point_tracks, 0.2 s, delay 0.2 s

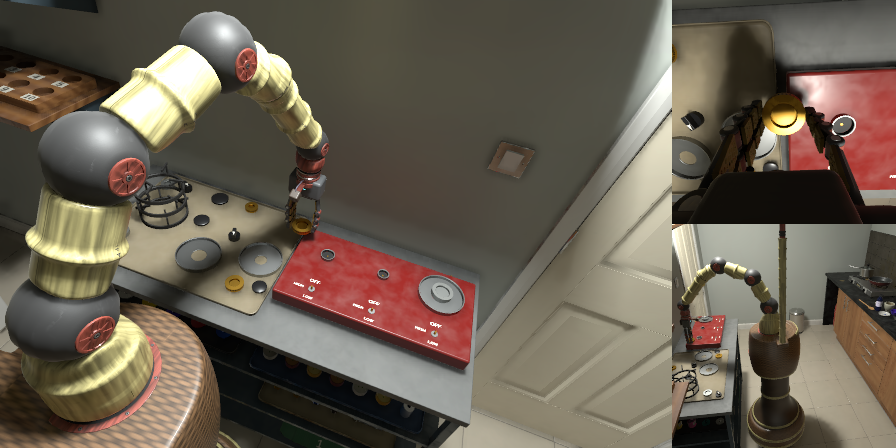R -100 -3 1147, -15 71 69, 94 32 -13, 58. Base. Camera 912, 14 -72 -68
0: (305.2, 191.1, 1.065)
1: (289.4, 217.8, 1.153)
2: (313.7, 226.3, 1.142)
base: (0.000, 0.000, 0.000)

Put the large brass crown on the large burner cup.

0: (341.3, 203.1, 1.037)
1: (323.9, 230.2, 1.124)
2: (346.3, 237.9, 1.115)
